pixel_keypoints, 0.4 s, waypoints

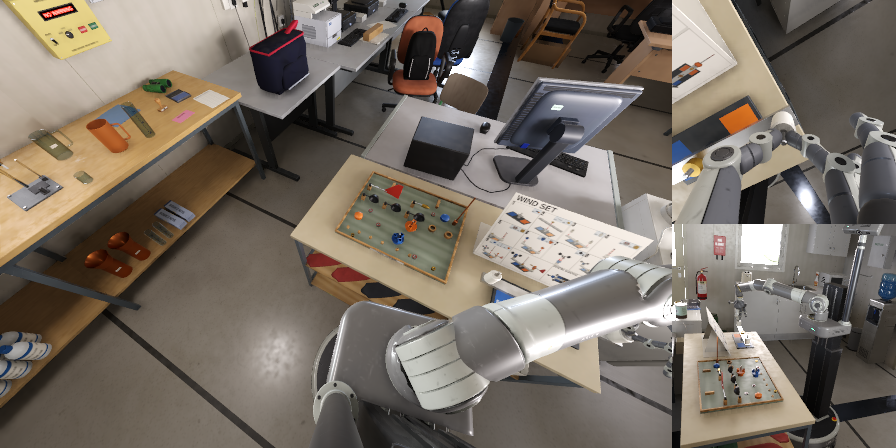R 939 344 706, 2 56 83, 49 72 -49, 2, tips 0 -15 175, 30 94 177, 0 11 177, -30 102 174. Base. Camera 925, 0 -53 -85

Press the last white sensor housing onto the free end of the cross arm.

R844652500791655503803670497t500494500i500505498m500506500r500504498 B500500500
